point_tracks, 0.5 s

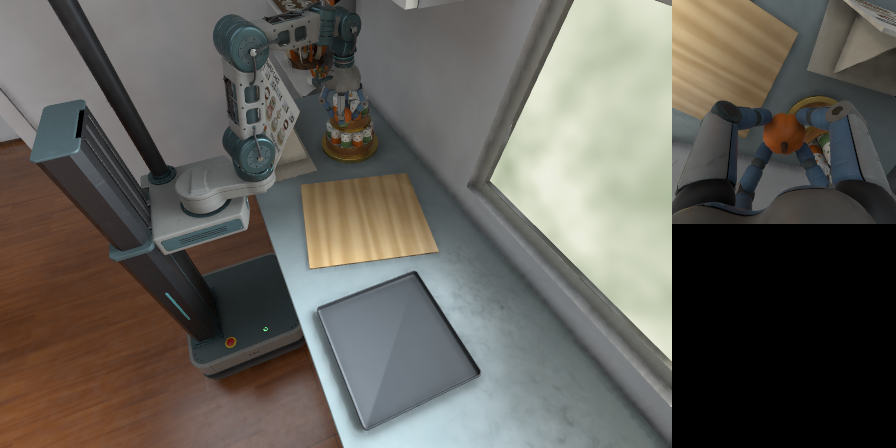R 24 -354 1069, 1 63 77, 14 -77 63, 51, tips 0 -35 156, 35 0 157, 0 35 157, -35 0 157. Base. Camera 1683, -2 -63 -78
0: (342.5, 76.0, 0.976)
1: (340.9, 118.8, 1.046)
2: (343.7, 106.5, 1.091)
3: (0.000, -0.035, 0.156)
4: (0.035, 0.000, 0.157)
5: (0.000, 0.035, 0.157)
6: (-0.035, 0.000, 0.157)
base: (0.000, 0.000, 0.000)

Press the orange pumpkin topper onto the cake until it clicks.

0: (348.7, 48.6, 1.029)
1: (347.2, 89.8, 1.105)
2: (349.2, 81.3, 1.140)
3: (0.000, -0.016, 0.149)
4: (0.006, 0.000, 0.144)
5: (0.000, 0.006, 0.143)
6: (-0.006, 0.000, 0.143)
